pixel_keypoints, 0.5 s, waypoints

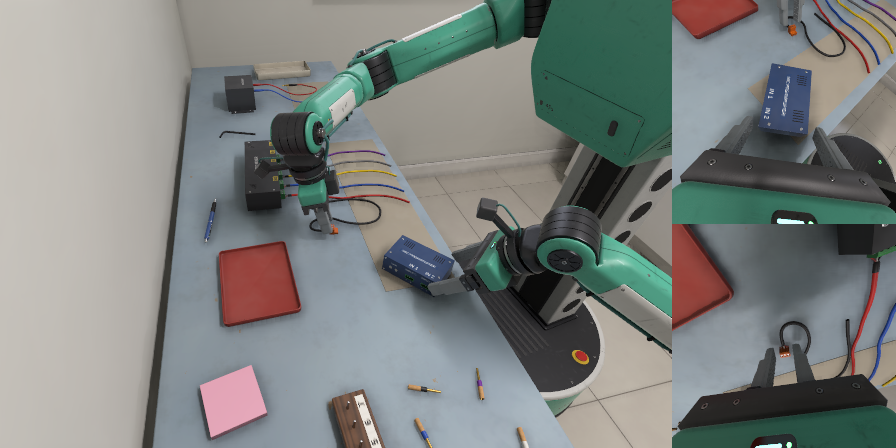R -20 -4 791, 22 72 66, -1 -68 74, 26. L 200 84 681, -55 30 78, 60 -51 61, 89. Camera 555, 3 -74 -67

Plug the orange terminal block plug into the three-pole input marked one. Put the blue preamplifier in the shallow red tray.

R476434511490512513491493507 L661556530615553522591604530
